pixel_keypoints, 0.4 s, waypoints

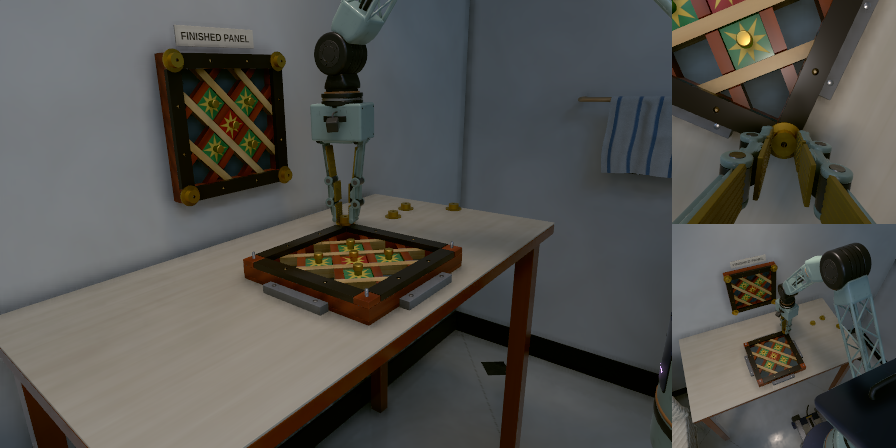R 21 -29 1081, 3 96 29, -90 -10 42, 27. Base. Camera 359, -3 -96 -29

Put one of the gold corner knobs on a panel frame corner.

R507403501511482501506479500 B500500500
